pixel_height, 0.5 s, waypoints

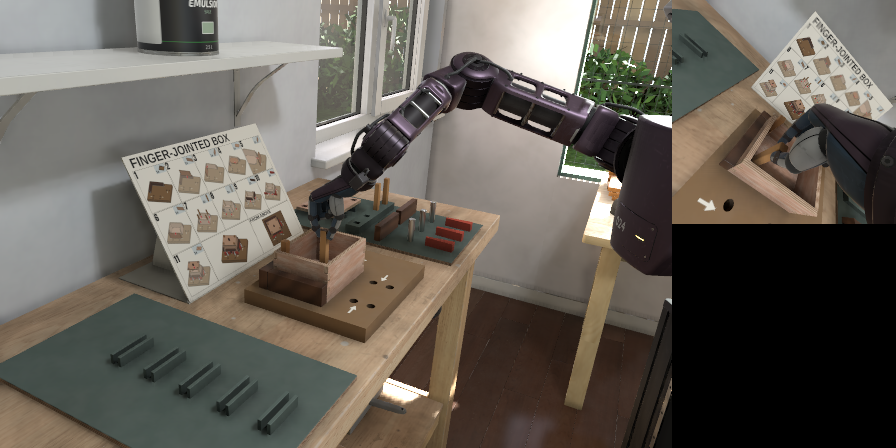R -1 388 937, 0 100 -1, -89 0 46, 2, tips 13 30 104, 13 51 105, 6 38 52, -8 36 47, -18 35 42. Base. Camera 549, 2 37 93, 100 -5 0

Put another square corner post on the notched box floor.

R325239149499499501498t501514495i502486495m500499502r500499501l500500500 B500500500
